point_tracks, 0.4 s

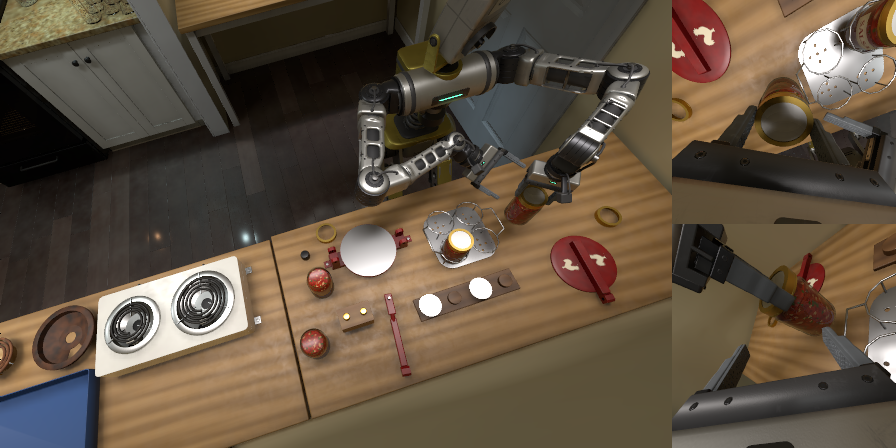R 520 -132 959, 86 48 14, -50 79 36, 102. L 568 -80 907, 8 43 90, -92 -31 23, 73. Base. Camera 1030, -9 -44 -89
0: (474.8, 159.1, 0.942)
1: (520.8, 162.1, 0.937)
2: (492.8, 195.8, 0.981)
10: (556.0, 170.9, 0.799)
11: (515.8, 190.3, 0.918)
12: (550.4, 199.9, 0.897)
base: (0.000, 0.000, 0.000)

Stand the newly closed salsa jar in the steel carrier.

0: (450.7, 166.3, 0.891)
1: (497.5, 182.2, 0.879)
2: (460.9, 197.1, 0.979)
10: (534.7, 183.6, 0.767)
11: (498.6, 203.0, 0.884)
12: (529.1, 211.7, 0.865)
